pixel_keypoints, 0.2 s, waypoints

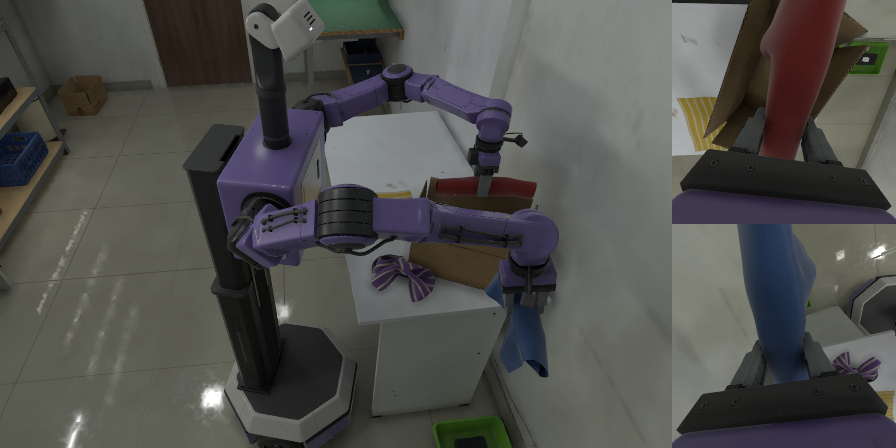R 386 168 909, 22 73 65, -97 9 22, 50. L 404 -107 1238, 5 77 64, -6 64 -76, 50. Base. Camera 1102, -1 -73 -68

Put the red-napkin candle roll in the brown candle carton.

R689561499700619500670621498 L647382506638446512639428504 B500500500
